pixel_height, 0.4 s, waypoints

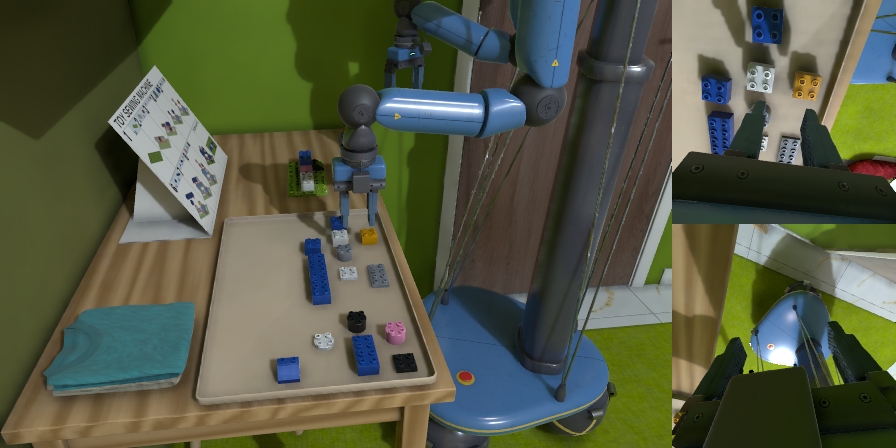R 182 416 1414, 0 100 -1, 78 0 62, 94. L 35 500 860, 0 100 1, 100 0 8, 41. Base. Camera 574, -1 51 86, 100 2 0

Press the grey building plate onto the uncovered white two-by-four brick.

R402091158 L378250061499500500500 B500500500
